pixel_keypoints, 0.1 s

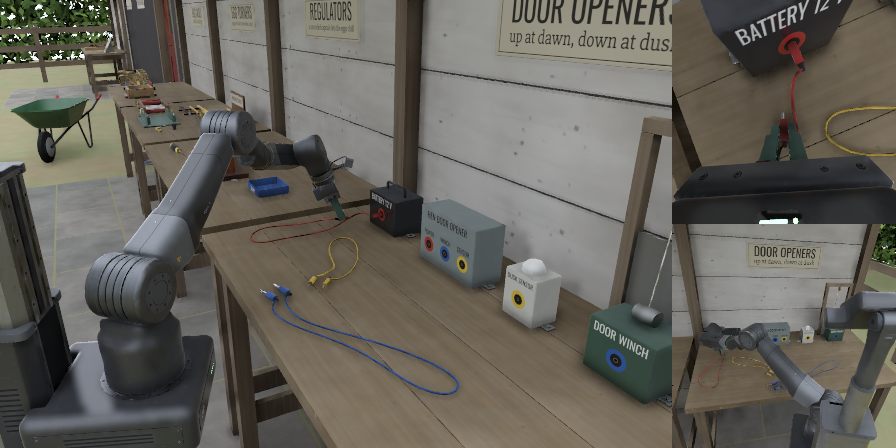R 15 -26 1647, 39 84 38, 12 37 -92, 11. Base. Camera 630, -2 -93 -37

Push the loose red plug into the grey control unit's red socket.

R495431468510482467512486473 B500500500
